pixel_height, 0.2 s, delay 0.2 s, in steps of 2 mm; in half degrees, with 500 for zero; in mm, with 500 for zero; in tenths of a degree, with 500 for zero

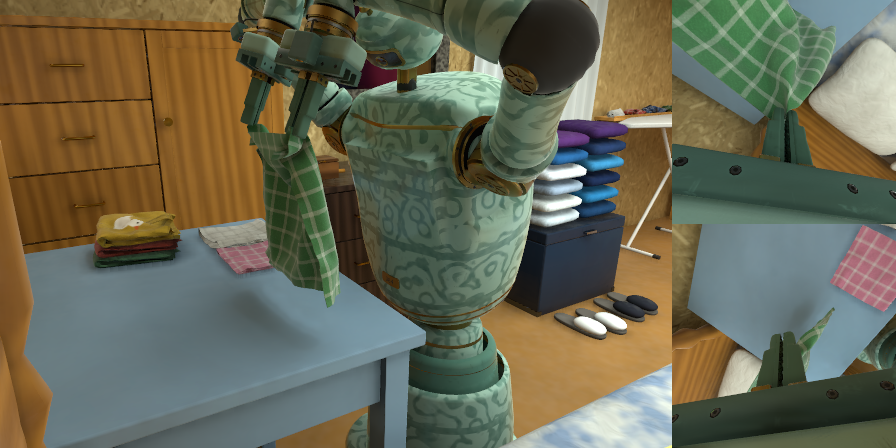R -142 75 837, -33 92 -18, 32 29 90, 2. L -52 74 675, -33 92 -20, 79 15 -59, 3. Base. Camera 1204, 0 30 95, 100 1 0

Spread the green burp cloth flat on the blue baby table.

R258119562506490498498 L308129563511476501501 B500500500
